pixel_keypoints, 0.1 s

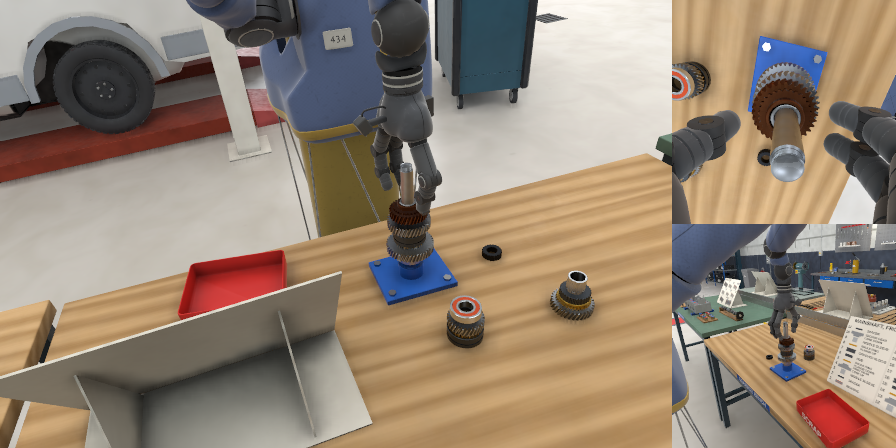R 123 -60 790, 13 80 58, -39 -49 77, 74, tips 0 -49 176, 15 47 178, -15 47 178. Base. Camera 631, -13 -80 -58

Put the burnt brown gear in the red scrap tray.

R567374523586487519557449523t500500500i500501500m500501500 B500500500
